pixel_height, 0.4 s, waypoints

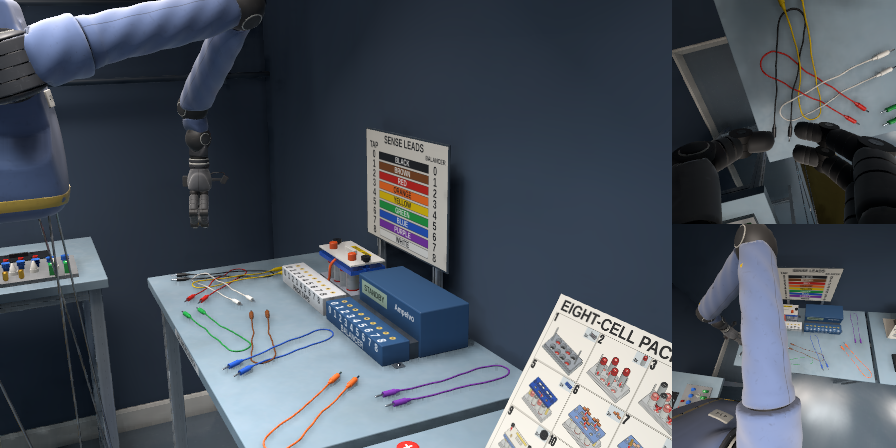R -421 530 2049, -3 100 -8, 12 -7 -99, 22, tips 0 -23 158, 15 21 160, -15 22 160. Base. Camera 690, -1 25 97, 100 2 0

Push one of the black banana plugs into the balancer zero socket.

R177257060499500500501t500500500i500500500m500500500 B500500500
